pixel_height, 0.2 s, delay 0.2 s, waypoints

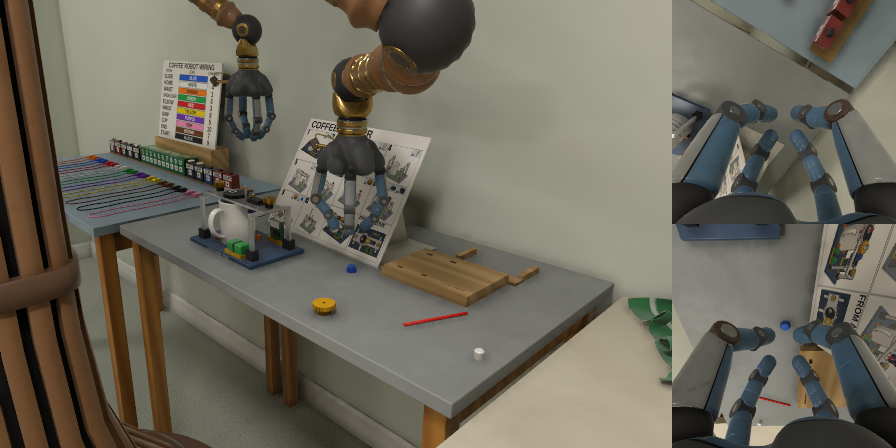R 30 343 1064, -1 100 0, 100 1 -4, 40, tips 0 -30 179, 30 0 179, 0 30 179, -30 0 179. L -245 245 1581, -1 100 0, -46 -1 89, 32, tips 0 26 179, 25 0 179, 0 -26 179, -25 0 178. Base. Camera 452, 0 31 95, 100 -1 0

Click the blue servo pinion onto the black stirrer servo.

R350241065504500502501t500500500i500500500m500500500r500500500 L250133208500500500501t500500500i500500500m500500500r500500500 B501500500
